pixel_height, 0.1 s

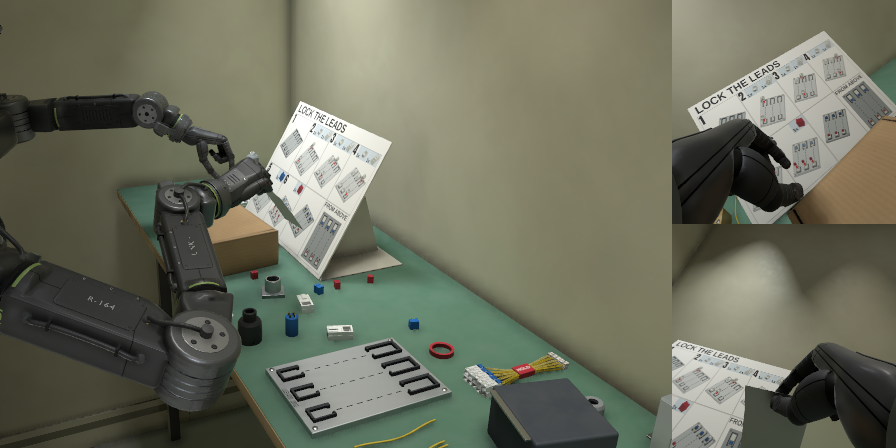R -122 378 1157, 36 49 79, 59 -78 21, 0, tips 13 35 103, 14 43 105, 5 38 53, -9 36 47, -18 35 43. L -234 447 1447, 35 92 -16, -91 30 -28, 11, tips 13 -23 105, 13 -55 106, 6 -37 63, -8 -34 56, -18 -32 50. Base. Camera 593, 1 36 93, 100 -3 0

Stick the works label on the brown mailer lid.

R242174211501497500500t500507497i502490495m500500500r500499501l500500500 L222171146500500500499t500500500i500500500m499500500r500500500l500500500 B500500500
